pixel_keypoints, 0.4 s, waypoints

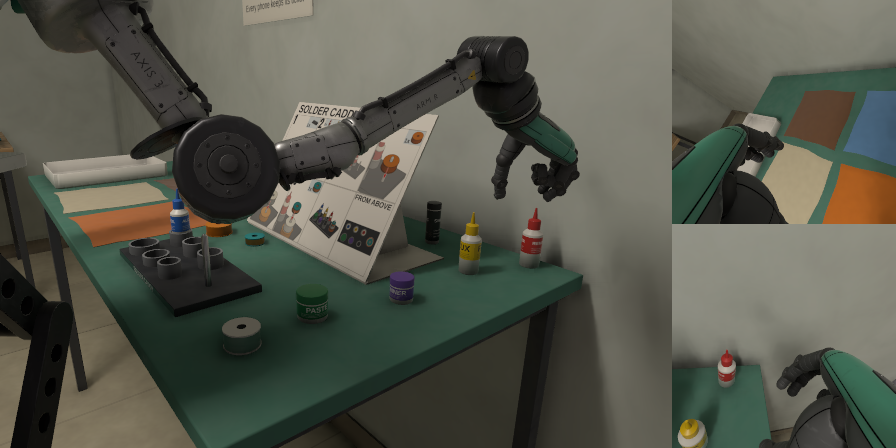R 272 -49 693, -4 78 62, 99 -3 10, 54, tips 15 13 124, 23 81 125, 6 82 125, -10 40 66, -21 39 60. L -459 -373 1014, 0 95 31, -3 31 -95, 96, tips 15 12 123, 21 -106 124, 4 -106 125, -13 -107 122, -28 -104 102. Base. Camera 334, 0 -95 -30

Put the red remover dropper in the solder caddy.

R727371632684461641735465613t500500500i500500500m500500500r500500500l500500500 L276146500271235500296238500 B500500500
